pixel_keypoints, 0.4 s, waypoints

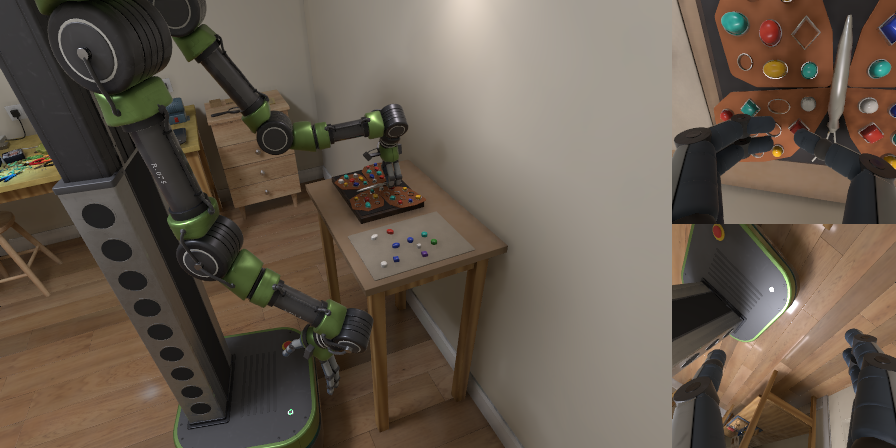R -67 367 1007, -21 77 60, 82 47 -32, 126, tips 0 -75 146, 12 74 147, -12 74 147. L 182 -129 1314, 12 89 44, -18 -41 89, 18, tips 0 18 129, 12 -17 130, -12 -17 131. Base. Camera 1505, -9 -81 -58

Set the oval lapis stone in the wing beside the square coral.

R481672500 L555434379554484393559492393t500500501i500500500m500500500 B500500500
